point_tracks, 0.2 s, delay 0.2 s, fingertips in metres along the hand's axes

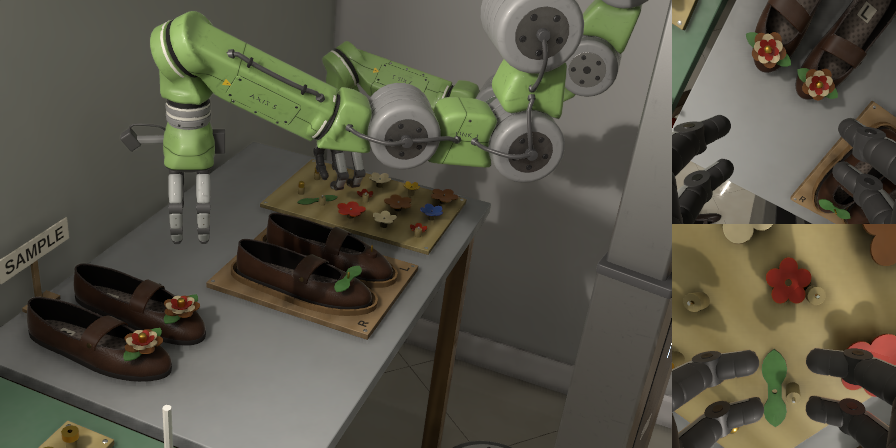R 3 -83 1831, -7 87 49, 42 47 -78, 29, tips 18 -23 130, 18 22 131, -18 23 131, -18 -22 131. L -208 -10 1275, -6 86 50, -13 -50 85, 77, tips 18 47 147, 18 -47 147, -18 -47 147, -18 47 147. Base. Camera 883, 6 -86 -50
0: (340.3, 128.5, 1.772)
1: (331.2, 177.2, 1.850)
2: (341.4, 187.6, 1.812)
3 thumb: (0.018, -0.023, 0.130)
4 index: (0.018, 0.022, 0.131)
5 middle: (-0.018, 0.023, 0.131)
6 ring: (-0.018, -0.022, 0.131)
10: (188.1, 139.6, 1.215)
11: (190.2, 199.6, 1.317)
12: (189.4, 233.4, 1.234)
13 thumb: (0.018, 0.047, 0.147)
14 index: (0.018, -0.047, 0.147)
15 middle: (-0.018, -0.047, 0.147)
16 ring: (-0.018, 0.047, 0.147)
base: (0.000, 0.000, 0.000)

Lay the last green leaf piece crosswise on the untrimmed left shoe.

0: (339.1, 127.9, 1.781)
1: (331.0, 176.0, 1.861)
2: (340.6, 186.5, 1.822)
5 middle: (-0.018, 0.022, 0.131)
10: (188.4, 139.5, 1.215)
11: (190.4, 199.5, 1.317)
12: (189.7, 233.5, 1.233)
16 ring: (-0.018, 0.046, 0.147)
